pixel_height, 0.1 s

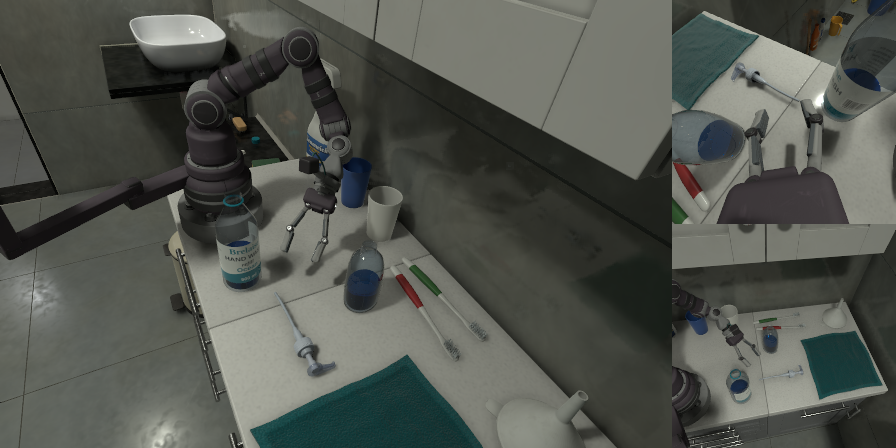R -26 456 490, -30 60 -74, -95 -10 31, 44. Camera 542, 4 63 78, 100 -7 0

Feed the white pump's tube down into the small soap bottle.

R301281067521476498500
